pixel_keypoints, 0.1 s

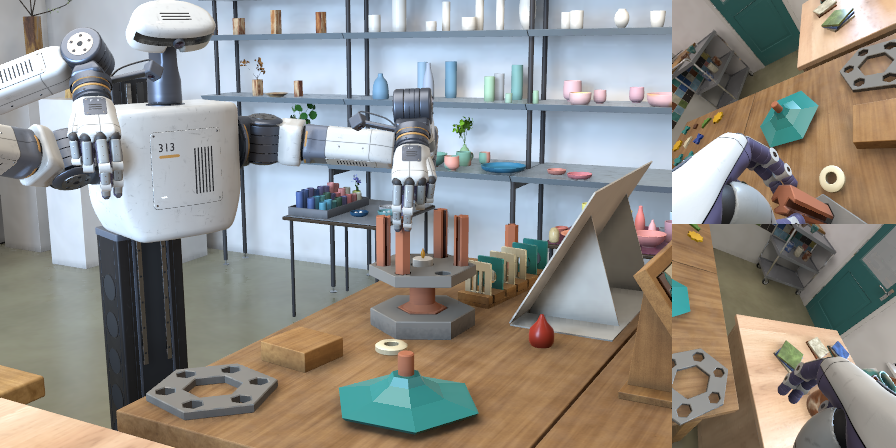R -351 -61 1419, 2 98 21, 29 20 -94, 67, tips 15 6 124, 24 88 125, 7 88 126, -10 41 66, -21 39 59. L 119 -4 1626, 0 98 21, 7 -21 97, 21, tips 15 -28 124, 24 -64 125, 7 -64 125, -10 -43 56, -22 -42 51. Base. Camera 547, -2 -98 -21

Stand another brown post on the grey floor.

R269325500273434501276447498t500500500i500500500m500500500r500500500l500500500 L567401501565498496565503505t502487497i499508498m500505498r500501500l501501500
